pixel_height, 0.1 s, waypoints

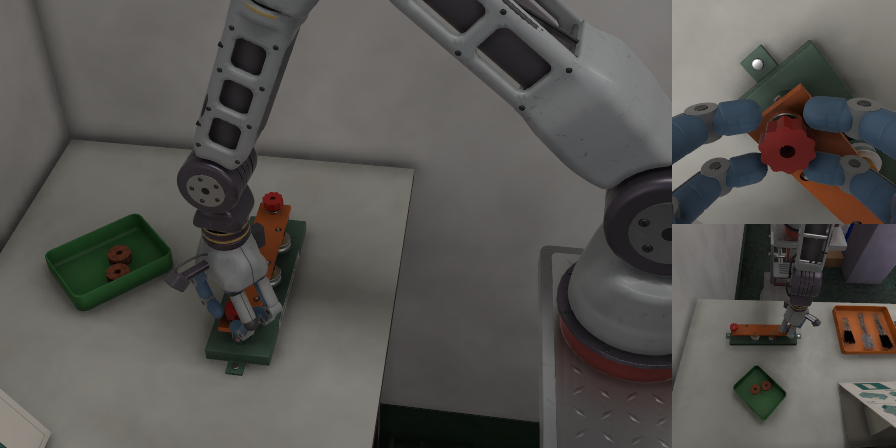R -145 904 822, 1 100 0, -68 1 74, 22, tips 18 -19 130, 18 19 131, -18 19 131, -18 -18 131. Base. Camera 972, -1 67 74, 100 2 0

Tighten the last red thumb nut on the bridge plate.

R237316068499386500501t500500500i500500500m500500500r500499500 B500500500
